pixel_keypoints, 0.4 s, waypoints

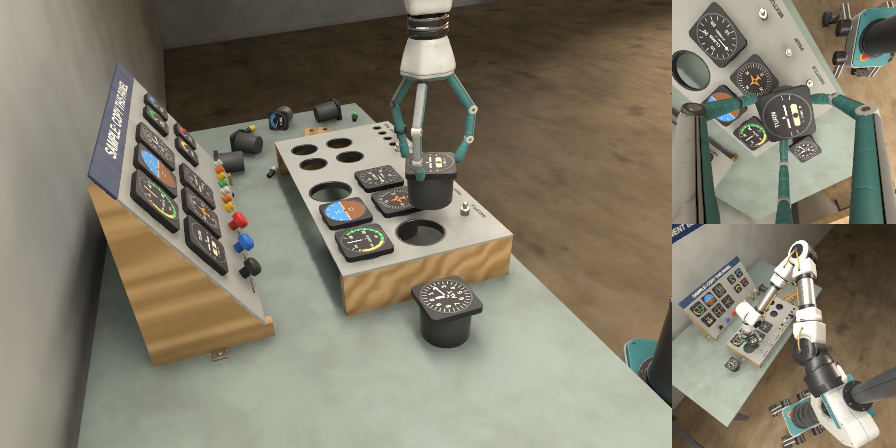R 154 -107 888, 9 85 52, 62 36 -70, 89, tips 0 -52 199, 44 26 199, -44 25 199. Base. Camera 1392, -8 -85 -53

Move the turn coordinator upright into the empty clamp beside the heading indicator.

R579336482554433466607447501t500531495i468475492m533474492 B500500500
